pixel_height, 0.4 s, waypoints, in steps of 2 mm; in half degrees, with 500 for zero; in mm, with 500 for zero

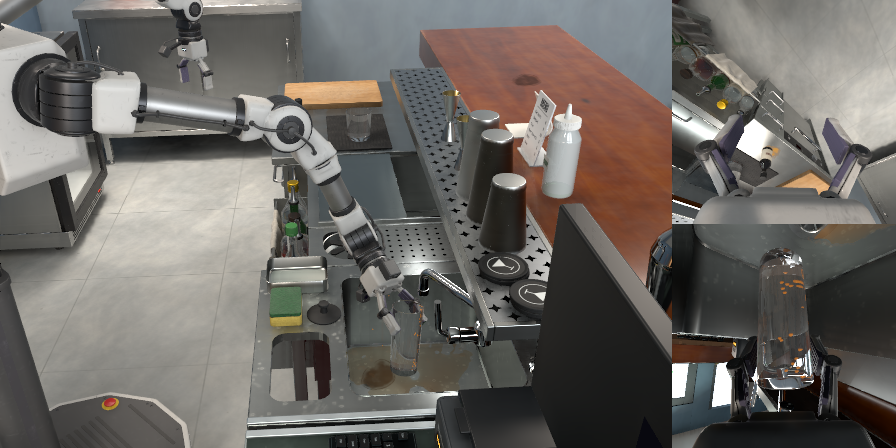R 125 868 1102, 44 51 -74, 80 15 58, 60. L -413 615 1884, 0 100 0, -74 0 68, 96. Camera 1666, -1 50 87, 100 2 0

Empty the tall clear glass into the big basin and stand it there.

R418354364520492496490 L196085526500500500500
